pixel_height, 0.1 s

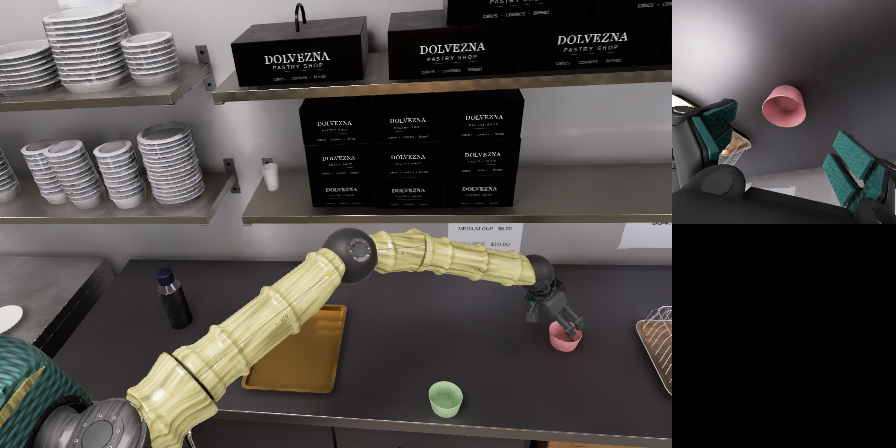R 502 986 956, 44 87 21, -44 1 90, 112. Camera 1110, -5 55 83, 100 9 0

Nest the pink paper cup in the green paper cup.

R559320100501500500501
